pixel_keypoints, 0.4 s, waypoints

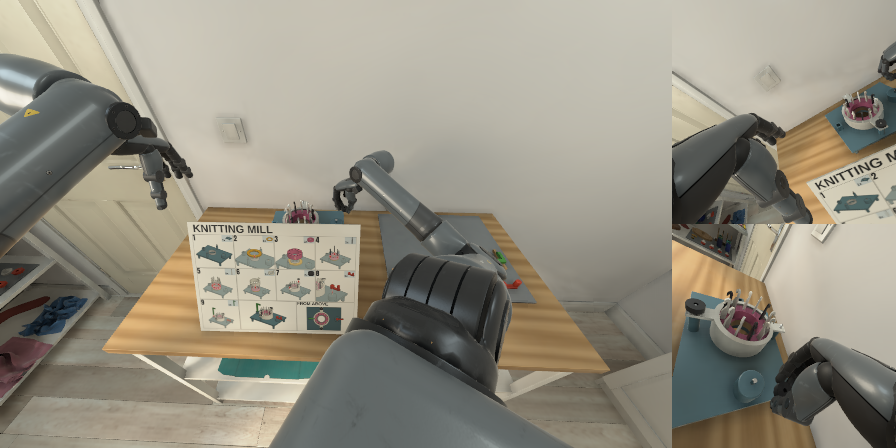R 29 -59 802, 0 75 66, -75 -44 49, 18, tips 17 28 123, 25 62 124, 6 64 125, -13 42 57. L -347 -80 476, -1 74 67, 15 66 -73, 96, tips 17 13 122, 29 -106 123, 6 -107 125, -18 -107 121. Base. Head -58 42. Camera 1425, 0 -74 -67

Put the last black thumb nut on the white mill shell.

R477414528481460533476458519t501512497i499493498m500493497r500499501 L305356502325467501347423501 B500500500
